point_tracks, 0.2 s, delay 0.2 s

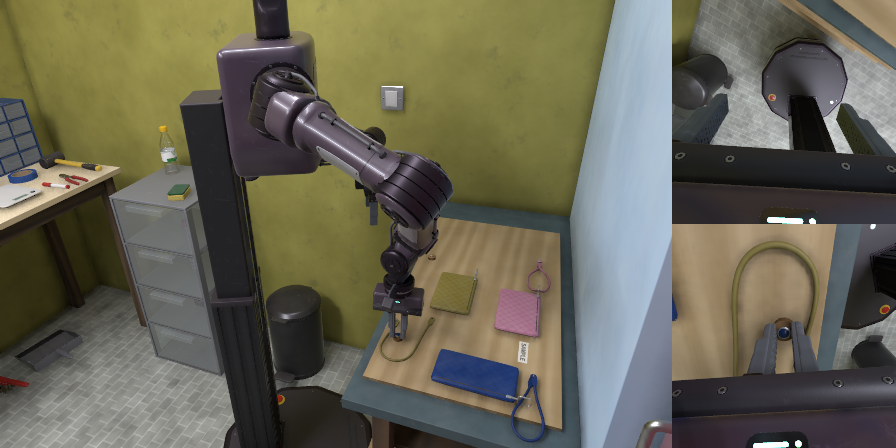R 147 257 1127, 4 88 46, -96 -9 27, 14. L 102 -36 1362, 4 88 47, 4 47 -88, 110. Base. Camera 1650, -4 -88 -47
0: (397.8, 289.6, 1.072)
1: (404.1, 332.0, 1.123)
2: (389.7, 329.8, 1.132)
10: (370.1, 171.3, 1.306)
11: (372.9, 220.8, 1.305)
12: (368.0, 200.7, 1.420)
base: (0.000, 0.000, 0.000)

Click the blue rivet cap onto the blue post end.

0: (398.4, 285.9, 1.067)
1: (401.7, 328.2, 1.120)
2: (393.3, 327.0, 1.125)
10: (370.0, 171.3, 1.306)
11: (372.9, 220.7, 1.305)
12: (368.0, 200.7, 1.420)
